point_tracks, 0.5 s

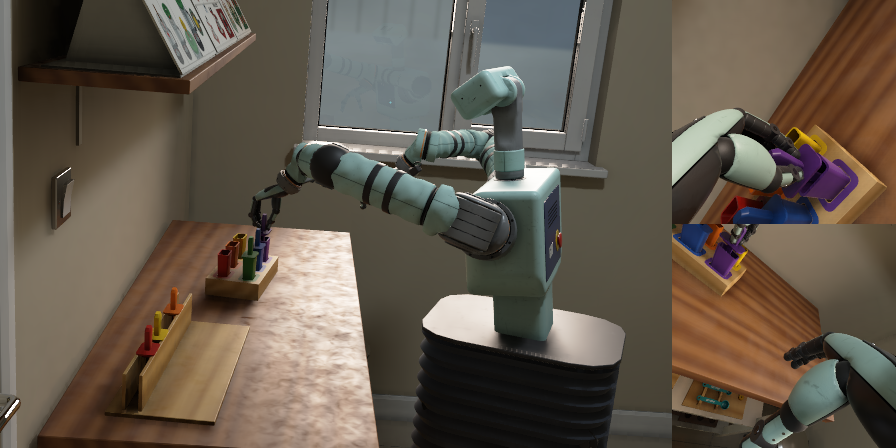R 117 -40 2234, -8 96 25, -93 -17 33, 81, tips 13 -10 103, 18 89 104, 3 90 105. L -174 3 2120, -11 97 23, 97 15 -18, 4, tips 13 -32 105, 21 -49 105, 5 -49 105. Base. Camera 691, 8 -96 -26
0: (385.0, 161.5, 2.204)
1: (399.2, 210.5, 2.218)
2: (362.2, 204.2, 2.251)
3: (0.013, -0.010, 0.103)
4: (0.018, 0.089, 0.104)
5: (0.003, 0.090, 0.105)
10: (268.1, 176.2, 2.091)
11: (268.5, 225.1, 2.117)
12: (258.9, 223.6, 2.122)
13: (0.013, -0.032, 0.105)
14: (0.021, -0.049, 0.105)
15: (0.005, -0.049, 0.105)
base: (0.000, 0.000, 0.000)

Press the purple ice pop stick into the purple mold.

0: (384.7, 161.7, 2.204)
1: (399.0, 210.6, 2.218)
2: (362.0, 204.4, 2.251)
10: (267.1, 185.7, 2.098)
11: (266.8, 234.2, 2.124)
12: (259.0, 233.0, 2.127)
13: (0.014, -0.048, 0.099)
14: (0.019, -0.042, 0.102)
15: (0.005, -0.042, 0.102)
